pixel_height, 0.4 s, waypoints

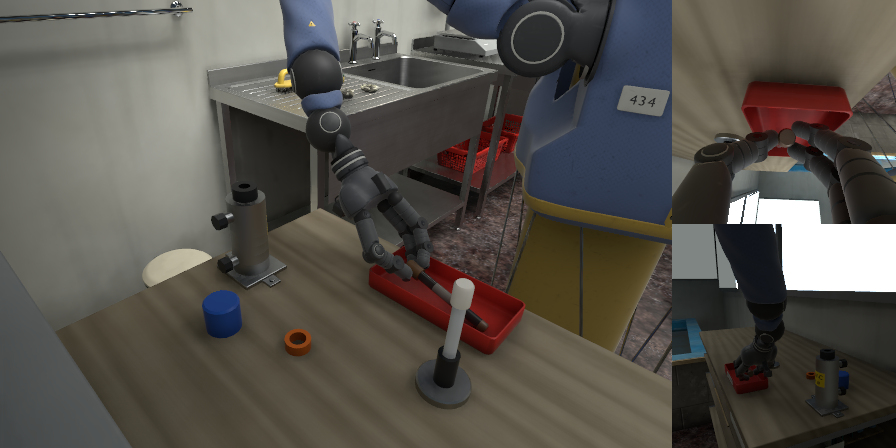R 131 424 588, 53 70 -48, 68 -1 73, 13, tips 0 -18 176, 15 19 178, -15 16 177. Base. Camera 474, 1 51 86, 100 -2 0

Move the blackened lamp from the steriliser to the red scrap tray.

R407264048501500501487t500507498i500493498m500496500 B500500500
